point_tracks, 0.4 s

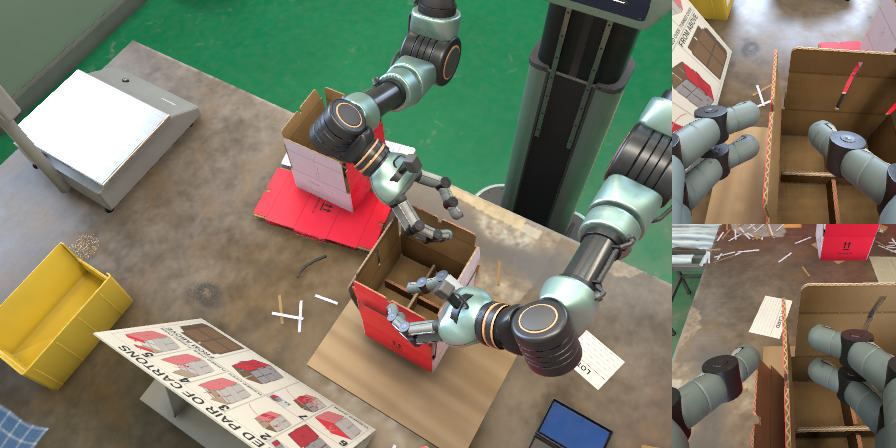R 181 -2 1003, 76 64 12, -54 73 -41, 29, tips 0 -24 145, 12 23 147, -12 23 147. L 108 117 930, -63 -9 77, 54 -77 35, 30, tips 0 24 145, 12 -23 147, -12 -23 146. Base. Camera 1151, -12 -51 -85
0: (390.7, 174.0, 0.988)
1: (453.0, 210.6, 1.014)
2: (438.8, 232.8, 0.993)
3: (0.000, -0.024, 0.145)
4: (0.012, 0.023, 0.147)
5: (-0.012, 0.023, 0.147)
10: (470.4, 317.3, 0.838)
11: (414.8, 287.3, 0.939)
12: (398.3, 314.0, 0.921)
13: (0.000, 0.024, 0.145)
14: (0.012, -0.023, 0.147)
15: (-0.012, -0.023, 0.146)
base: (0.000, 0.000, 0.000)

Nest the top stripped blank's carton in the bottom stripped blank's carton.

0: (390.3, 173.8, 0.989)
1: (452.8, 210.3, 1.014)
2: (438.3, 232.8, 0.993)
4: (0.012, 0.024, 0.147)
5: (-0.012, 0.022, 0.147)
10: (468.7, 319.0, 0.845)
11: (413.6, 289.2, 0.946)
12: (397.3, 315.7, 0.929)
14: (0.012, -0.023, 0.146)
15: (-0.012, -0.022, 0.146)
